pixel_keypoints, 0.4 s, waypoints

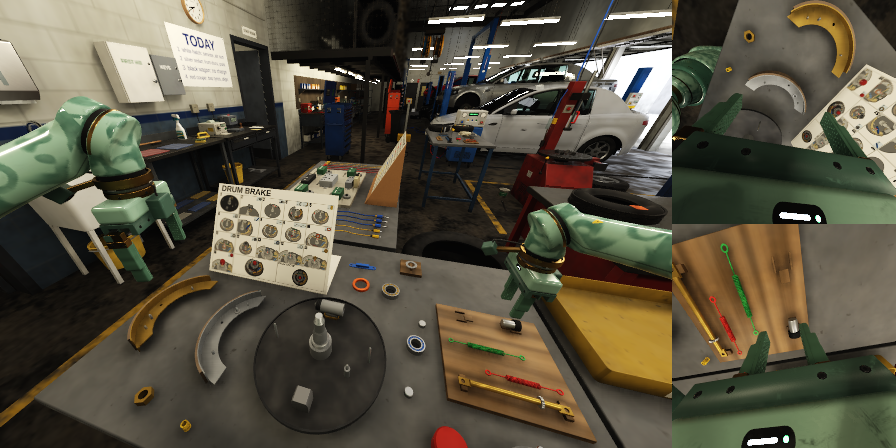R 409 185 521, 1 86 51, 25 -49 83, 43. L -325 53 420, 0 86 52, -11 -51 85, 110. Base. Head 14 31. Camera 1394, 0 -86 -51

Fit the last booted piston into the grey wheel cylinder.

R717569521699643519686610517 L297452500
